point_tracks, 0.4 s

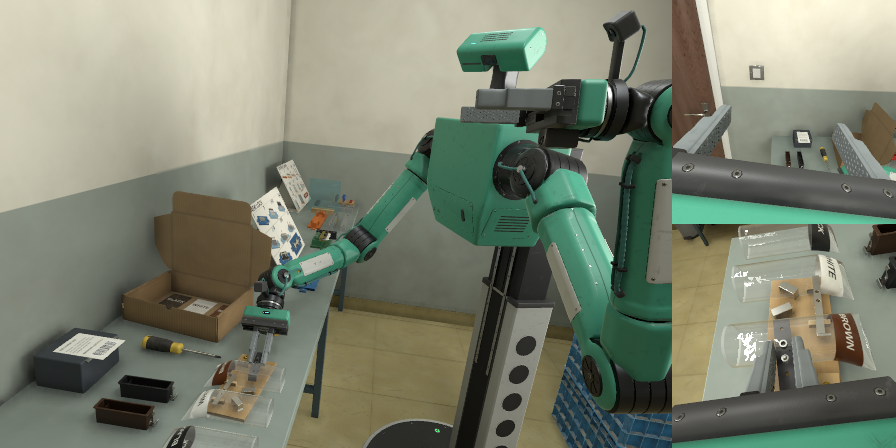R -183 315 947, -11 80 -60, -99 -12 2, 18. L 173 -142 496, -99 -6 15, 16 -13 98, 110. Base. Camera 623, 9 -96 -27
0: (267.4, 310.7, 1.018)
1: (264.7, 359.3, 0.946)
2: (248.5, 357.2, 0.947)
10: (582.8, 109.1, 0.478)
11: (468.2, 114.1, 0.560)
12: (487.8, 97.6, 0.432)
base: (0.000, 0.000, 0.000)

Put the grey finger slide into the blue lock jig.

0: (289.8, 287.8, 1.062)
1: (285.3, 332.1, 0.989)
2: (277.1, 331.1, 0.990)
10: (582.9, 108.8, 0.478)
11: (468.4, 113.9, 0.560)
12: (488.1, 97.1, 0.433)
